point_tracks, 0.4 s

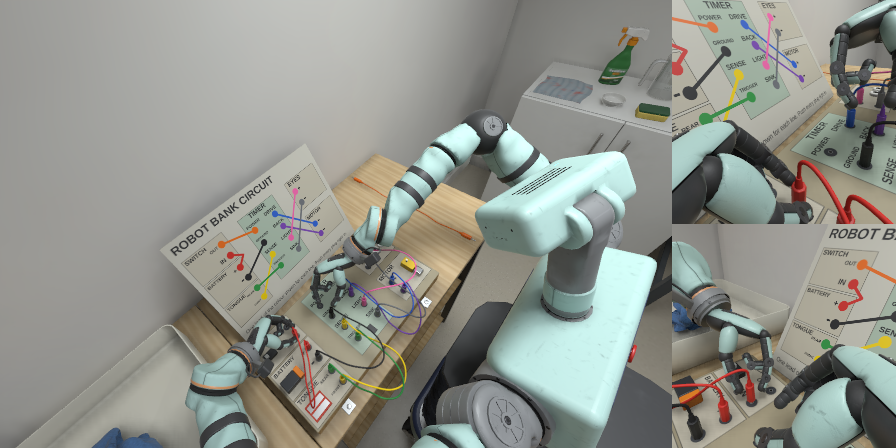R -22 167 660, -9 98 15, -97 -12 22, 12, tips 13 22 104, 12 57 105, 5 37 63. L -99 242 675, 69 29 66, 26 76 -60, 9, tips 13 -24 104, 13 -55 106, 6 -36 62. Base. Camera 1568, -9 -64 -77
0: (329.9, 246.2, 0.642)
1: (332.0, 300.9, 0.657)
2: (318.1, 298.3, 0.664)
3: (0.013, 0.022, 0.104)
4: (0.012, 0.057, 0.105)
5: (0.005, 0.037, 0.063)
10: (242.6, 328.2, 0.596)
11: (291.8, 337.8, 0.666)
12: (289.6, 325.2, 0.684)
13: (0.013, -0.024, 0.104)
14: (0.013, -0.055, 0.106)
15: (0.006, -0.036, 0.062)
base: (0.000, 0.000, 0.000)

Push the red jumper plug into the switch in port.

0: (329.9, 246.2, 0.642)
1: (332.0, 300.9, 0.657)
2: (318.0, 298.3, 0.664)
3: (0.013, 0.023, 0.104)
4: (0.012, 0.056, 0.105)
5: (0.005, 0.037, 0.062)
10: (242.4, 326.7, 0.599)
11: (292.2, 336.2, 0.667)
12: (290.4, 326.0, 0.683)
13: (0.013, -0.027, 0.104)
14: (0.013, -0.049, 0.105)
15: (0.006, -0.037, 0.062)
